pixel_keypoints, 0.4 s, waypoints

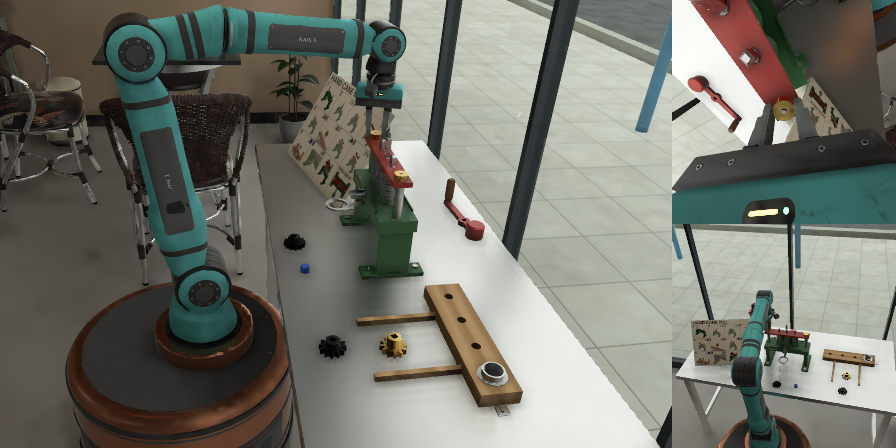R 100 -228 1505, -5 86 50, -99 -9 6, 27. Base. Camera 810, 5 -86 -50

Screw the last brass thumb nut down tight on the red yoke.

R543291500542366491535358508 B500500500
